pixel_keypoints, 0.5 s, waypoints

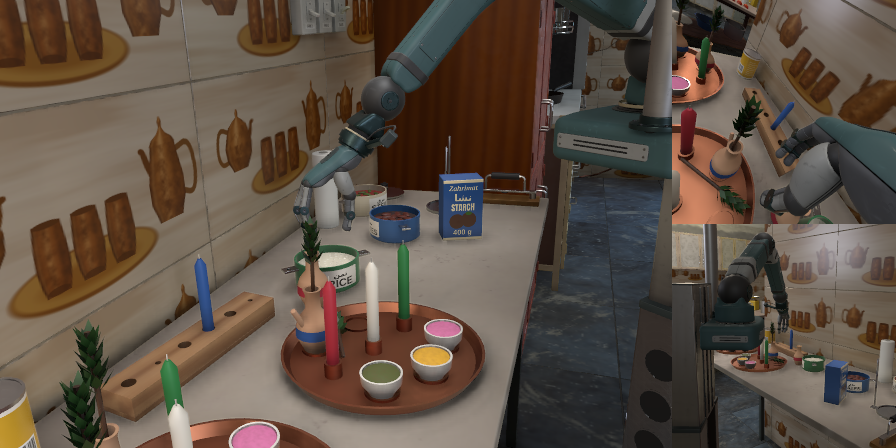R -12 2 1020, 9 98 20, -99 10 -6, 44, tips 15 17 125, 24 77 126, 7 76 125. Base. Camera 529, -5 -95 -32

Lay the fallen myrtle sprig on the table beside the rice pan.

R491515534516609530478615531t500500500i500500500m500500500 B500500500
